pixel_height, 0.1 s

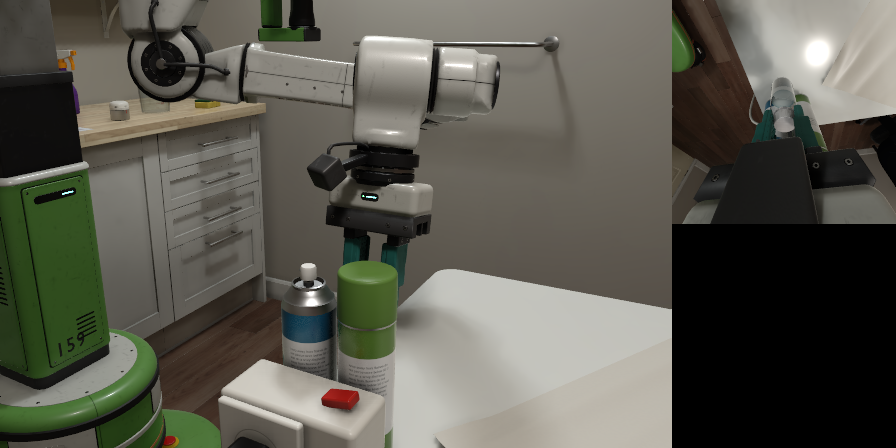R 35 262 567, -9 98 -15, 87 0 -49, 29. Camera 388, 0 30 95, 100 0 0

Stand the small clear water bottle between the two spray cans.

R365309119500500500472
